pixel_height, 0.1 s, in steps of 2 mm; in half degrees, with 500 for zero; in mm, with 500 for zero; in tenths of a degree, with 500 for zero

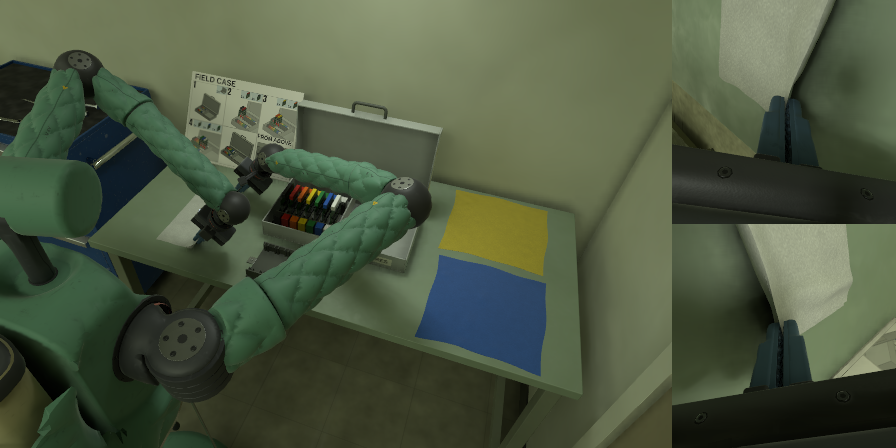R -288 954 1180, -61 76 21, -72 -65 26, 2. L -368 955 953, -61 77 22, 72 64 -25, 2. Base. Camera 1835, 2 68 73, 100 -3 0

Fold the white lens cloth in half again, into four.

R238189441500500500514 L198237440500500500514 B500500500
